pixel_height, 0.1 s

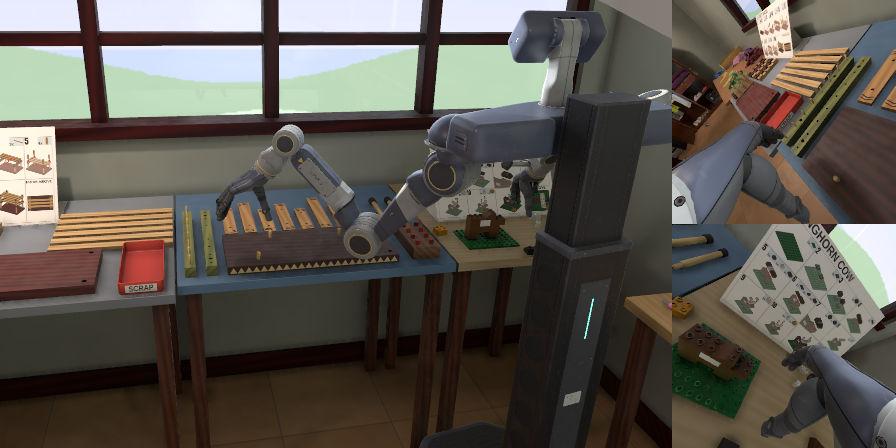R 573 693 1796, 11 99 1, -13 1 99, 85, tips 15 -3 125, 23 97 126, 6 97 125, -10 41 66, -21 40 59. L -211 637 1531, 0 100 0, 99 0 -13, 96, tips 15 12 123, 21 -106 124, 4 -106 125, -13 -107 122, -28 -104 102. Base. Camera 804, 1 39 92, 100 -3 0

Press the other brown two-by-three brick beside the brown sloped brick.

R532208101500503496490t500502499i500497499m500496500r500500501l500499500 L245214167 B500500500
